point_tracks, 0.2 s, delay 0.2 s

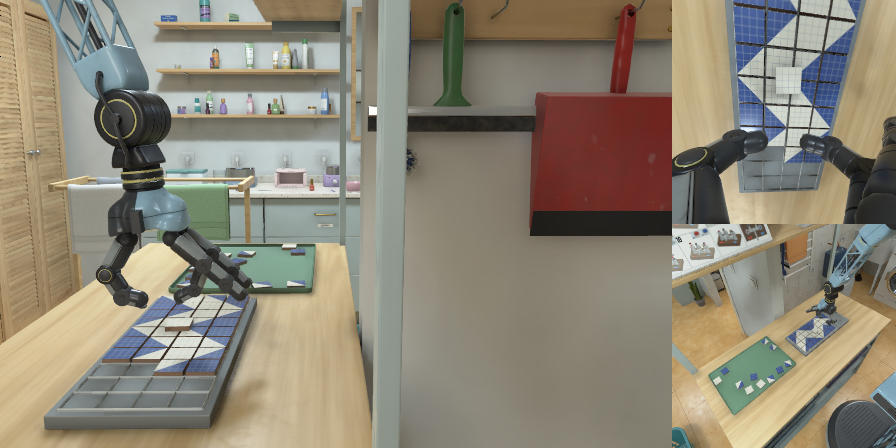R -267 120 863, 9 98 18, 100 -9 3, 38, tips 0 -32 158, 30 124 157, 0 30 160, -30 125 157. Camera 364, 0 -98 -18
0: (149.1, 224.6, 0.841)
1: (141.6, 303.3, 0.862)
2: (179.6, 299.6, 0.863)
3: (0.000, -0.032, 0.158)
4: (0.030, 0.124, 0.157)
5: (0.000, 0.030, 0.160)
6: (-0.030, 0.125, 0.157)

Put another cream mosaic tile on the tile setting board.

0: (164.4, 218.7, 0.890)
1: (154.2, 292.9, 0.910)
2: (190.8, 290.4, 0.913)
3: (0.000, -0.033, 0.159)
4: (0.030, 0.125, 0.156)
